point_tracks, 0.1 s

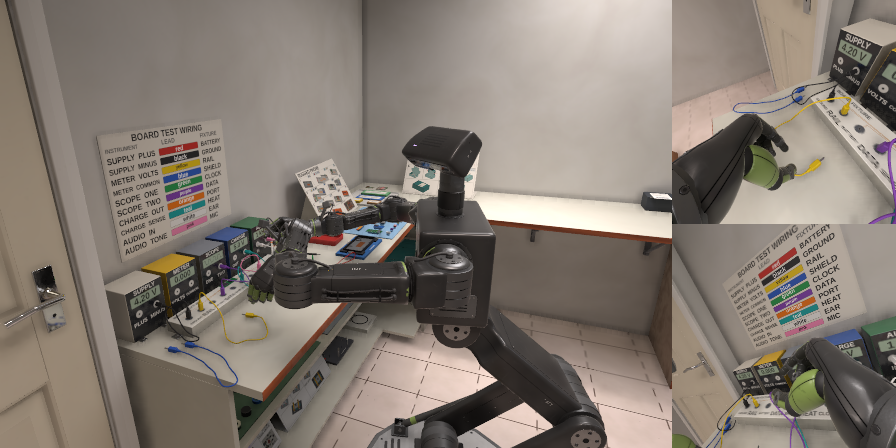R -207 47 1355, -60 54 -59, -79 -48 37, 12, tips 15 27 124, 15 66 126, 7 43 74, -10 40 66, -21 39 59. L -222 206 1201, -28 74 61, 50 -43 76, 10, tips 15 -29 124, 15 -65 126, 6 -44 74, -10 -40 66, -21 -39 60. Base. Camera 665, -2 -95 -32
0: (294.9, 217.8, 1.426)
1: (274.0, 240.1, 1.349)
2: (266.5, 235.1, 1.361)
3: (0.015, 0.027, 0.124)
4: (0.015, 0.066, 0.126)
5: (0.007, 0.043, 0.074)
6: (-0.010, 0.040, 0.066)
7: (-0.021, 0.039, 0.059)
10: (264.3, 266.6, 1.128)
11: (260.1, 292.5, 1.212)
12: (253.3, 298.5, 1.189)
13: (0.015, -0.029, 0.124)
14: (0.015, -0.065, 0.126)
15: (0.006, -0.044, 0.074)
16: (-0.010, -0.040, 0.066)
17: (-0.021, -0.039, 0.060)
base: (0.000, 0.000, 0.000)

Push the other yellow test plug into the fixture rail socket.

0: (295.6, 217.5, 1.431)
1: (274.7, 239.7, 1.354)
2: (267.3, 234.7, 1.367)
10: (265.3, 265.5, 1.133)
11: (260.9, 291.6, 1.216)
12: (254.2, 297.4, 1.193)
14: (0.015, -0.065, 0.125)
15: (0.006, -0.044, 0.073)
base: (-0.011, -0.043, 0.059)
